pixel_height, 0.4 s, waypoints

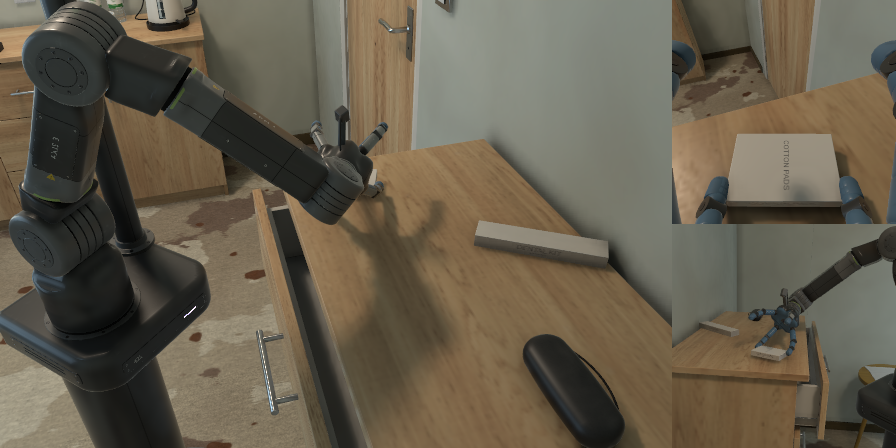R 3 529 938, 11 33 94, 67 67 -32, 140, tips 0 -84 146, 83 0 147, 4 73 150, -73 -4 150. Camera 599, -2 58 81, 100 4 0

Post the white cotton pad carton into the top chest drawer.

R333134135469540527485t500500500i500500499m494490502r510507502
